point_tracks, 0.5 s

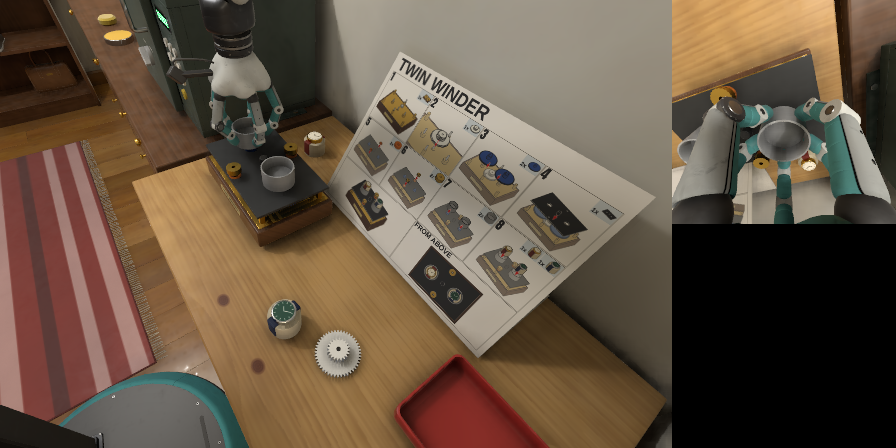R -171 -182 655, -5 65 76, 61 -58 54, 52, tips 0 -34 146, 32 -10 146, 20 27 146, -20 27 146, -33 -10 146. Camera 505, 5 -65 -76
0: (236.9, 67.8, 0.564)
1: (233.0, 137.6, 0.635)
2: (260.6, 121.7, 0.674)
3: (0.000, -0.034, 0.146)
4: (0.032, -0.010, 0.146)
5: (0.020, 0.027, 0.146)
6: (-0.020, 0.027, 0.146)
7: (-0.033, -0.010, 0.146)

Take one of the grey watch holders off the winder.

0: (221.4, 71.6, 0.491)
1: (222.5, 148.0, 0.566)
2: (247.7, 133.3, 0.597)
3: (0.000, -0.012, 0.136)
4: (0.000, 0.000, 0.129)
5: (0.001, 0.002, 0.129)
6: (-0.001, 0.001, 0.129)
7: (-0.001, -0.001, 0.129)
